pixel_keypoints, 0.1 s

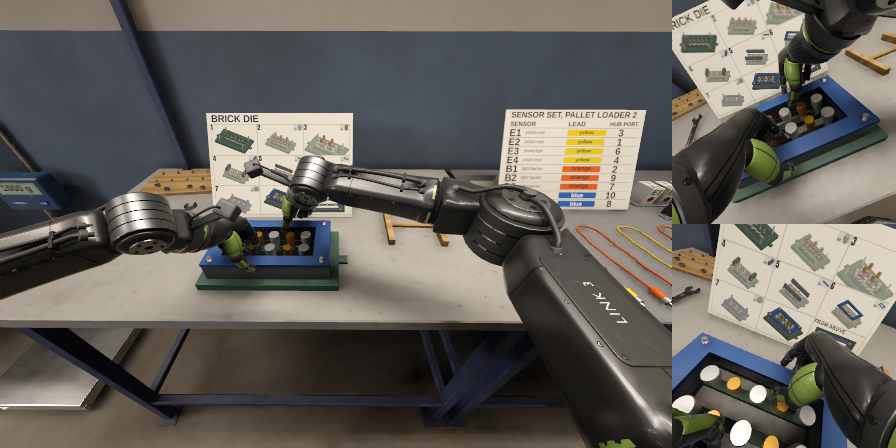R -125 -3 596, -37 72 58, 0 -63 78, 19, tips 15 23 124, 15 71 126, 7 43 74, -10 40 65, -21 39 59. L -170 72 499, 32 73 60, 0 64 -77, 18, tips 15 -23 124, 15 -70 125, 7 -43 72, -10 -39 64, -22 -40 58. Base. Camera 440, 0 -78 -62

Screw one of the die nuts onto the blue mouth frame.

R462430484447499480451482491t500499500i500500499m500500500r500500500l500500500 L382478483415554485420534486t500500500i500500500m500500501r500499501l500500501 B500500500
